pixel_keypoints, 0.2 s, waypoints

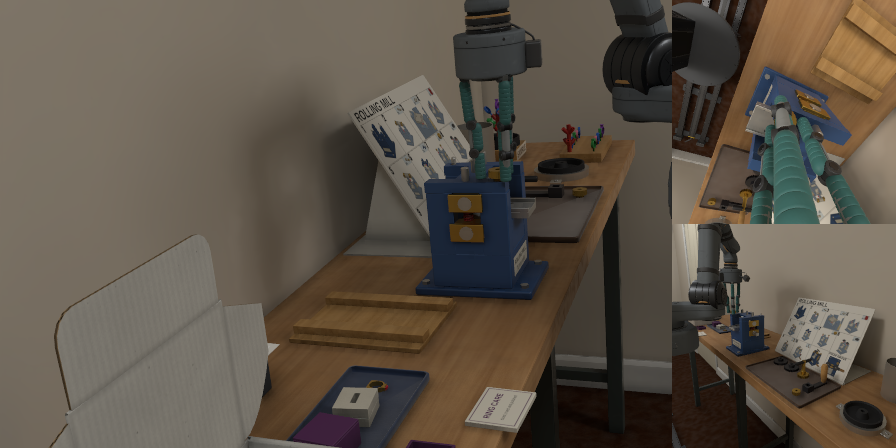R 237 -81 1286, 12 95 27, -70 28 -66, 34. Base. Camera 511, -12 -95 -28

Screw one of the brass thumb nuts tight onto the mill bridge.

R654295500666413494654420506
